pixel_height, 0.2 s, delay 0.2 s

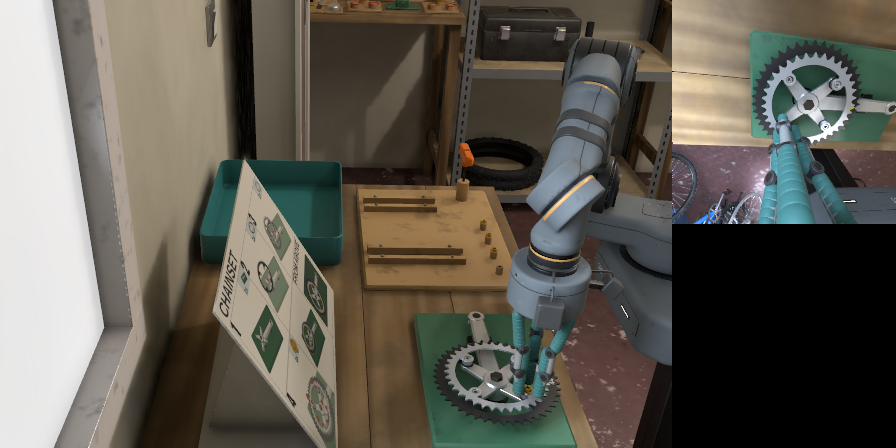R 287 725 834, -1 100 -1, -75 0 66, 16. Base. Camera 799, 1 49 87, 100 -2 0

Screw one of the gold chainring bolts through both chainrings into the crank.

R528382074501400500500 B500500500
